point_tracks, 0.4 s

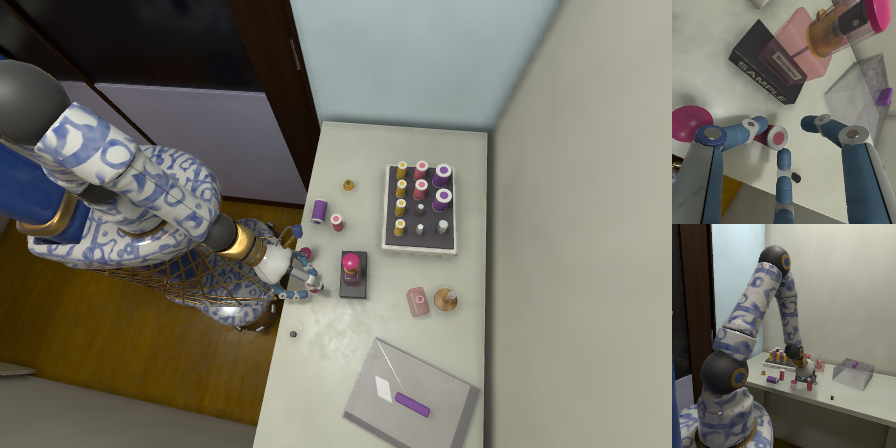R -58 139 774, 70 50 52, -5 76 -65, 43, tips 0 -30 147, 26 15 146, -25 15 147. Base. Camera 831, -10 -36 -93
0: (268.7, 260.0, 0.712)
1: (311.3, 271.1, 0.795)
2: (308.4, 294.9, 0.753)
3: (0.000, -0.030, 0.147)
4: (0.026, 0.015, 0.146)
5: (-0.025, 0.015, 0.147)
base: (0.000, 0.000, 0.000)

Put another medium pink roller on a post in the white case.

0: (270.9, 260.6, 0.716)
1: (312.8, 274.4, 0.794)
2: (310.7, 292.2, 0.762)
3: (0.000, -0.022, 0.147)
4: (0.019, 0.011, 0.147)
5: (-0.020, 0.012, 0.146)
